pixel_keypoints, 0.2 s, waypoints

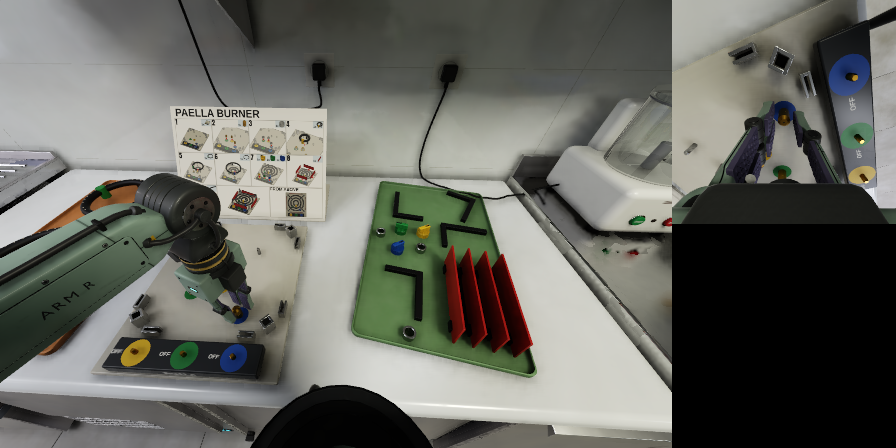R -192 158 473, 0 73 68, -40 62 -67, 24. Base. Head 3 43. Camera 487, 0 -73 -68

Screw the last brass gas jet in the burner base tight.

R378564500397608501401636502 B500500500 E501500
